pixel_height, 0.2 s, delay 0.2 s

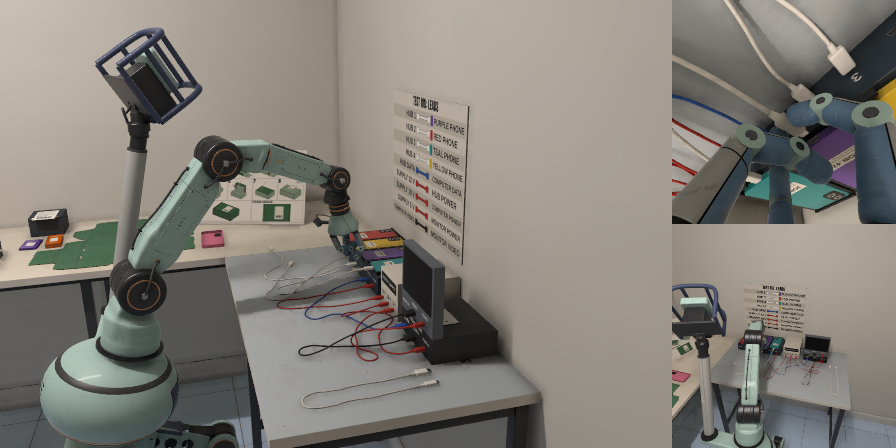R 26 643 1702, 17 98 5, 87 -17 45, 20, tips 0 28 101, 13 4 133, -12 1 132. Base. Camera 710, -1 30 95, 100 2 0

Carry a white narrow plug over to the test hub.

R349259065500499500485t500500500i488498493m512501494 B500500500
